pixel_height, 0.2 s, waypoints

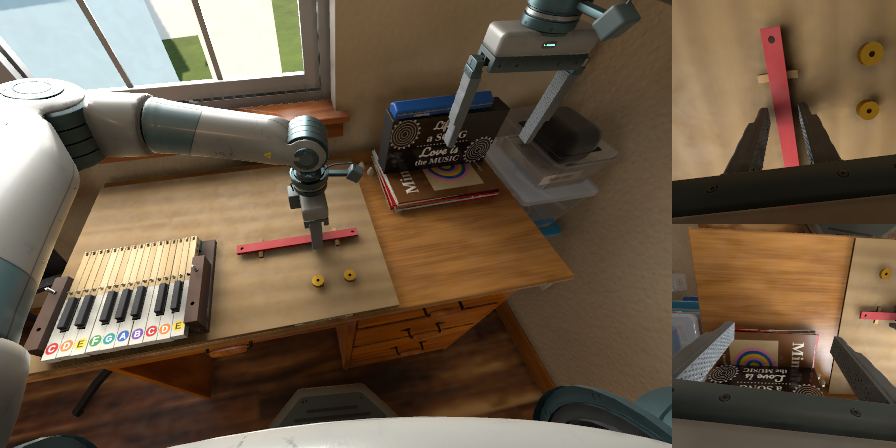R 269 296 420, 0 100 0, -100 0 -8, 128. L -48 543 379, 0 100 -1, 18 -1 -98, 38. Base. Camera 577, 0 79 61, 100 0 0

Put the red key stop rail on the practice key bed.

R489135281 L315235034501500500474 B500500500
